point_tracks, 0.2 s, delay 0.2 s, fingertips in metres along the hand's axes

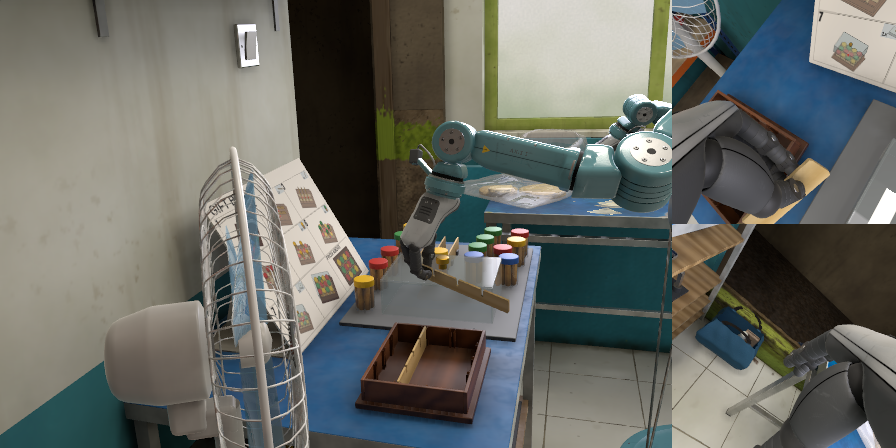R 706 -104 1760, 11 96 25, -90 -1 43, 96, tips 15 -12 123, 21 106 124, 4 106 125. L 151 74 1117, 17 77 62, 61 -58 54, 0, tips 15 -39 124, 21 -52 125, 4 -53 125. Base. Camera 1300, -6 -96 -28
0: (595.2, 140.6, 1.730)
1: (619.1, 184.3, 1.735)
2: (573.0, 185.1, 1.785)
3 thumb: (0.015, -0.012, 0.123)
4 index: (0.021, 0.106, 0.124)
5 middle: (0.004, 0.106, 0.125)
10: (416.5, 212.0, 1.043)
11: (426.2, 262.6, 1.122)
12: (420.0, 269.8, 1.112)
13 thumb: (0.015, -0.039, 0.124)
14 index: (0.021, -0.052, 0.125)
15 middle: (0.004, -0.053, 0.125)
base: (0.000, 0.000, 0.000)

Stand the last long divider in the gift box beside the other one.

10: (424.8, 211.2, 1.028)
11: (433.1, 267.9, 1.098)
12: (424.1, 273.1, 1.090)
13 thumb: (0.016, -0.049, 0.119)
14 index: (0.020, -0.046, 0.122)
15 middle: (0.005, -0.049, 0.123)
